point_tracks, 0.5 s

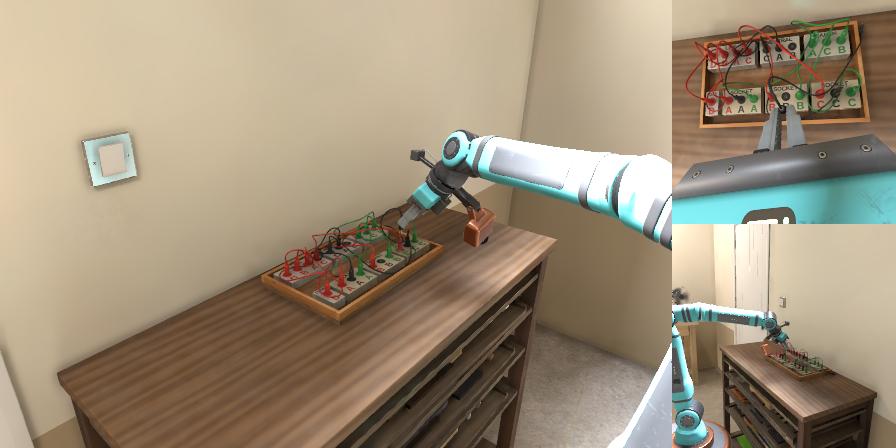R 162 -8 1170, -48 61 63, 55 -35 76, 9. Base. Camera 632, -1 -91 -41
0: (436.0, 185.9, 1.095)
1: (401.7, 221.7, 1.159)
2: (407.3, 217.4, 1.181)
base: (0.000, 0.000, 0.000)

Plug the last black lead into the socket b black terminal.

0: (435.6, 186.3, 1.095)
1: (402.4, 221.6, 1.163)
2: (406.2, 218.6, 1.178)
